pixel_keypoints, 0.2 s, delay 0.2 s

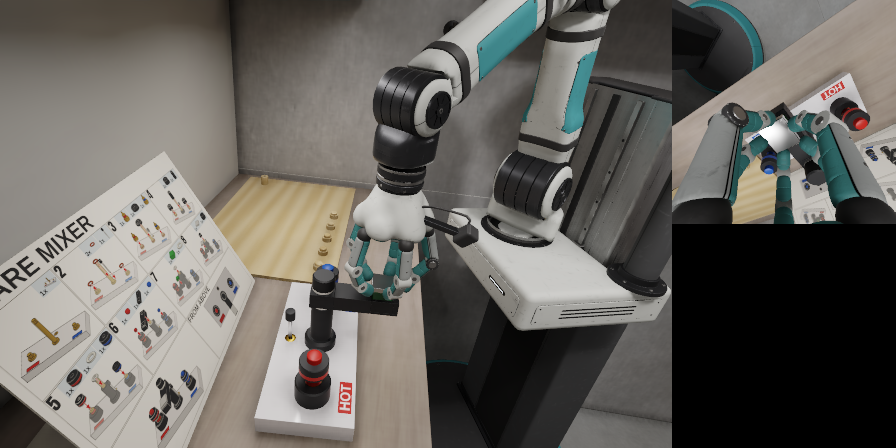R 69 82 566, -7 87 48, -100 -9 2, 41, tips 0 -30 146, 20 -7 146, 16 22 146, -17 22 145, -26 -10 146. Base. Camera 501, 7 -87 -48

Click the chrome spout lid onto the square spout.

R555484506559594507529591504t500511495i488501495m494488494r504489495l517504492 B500500500
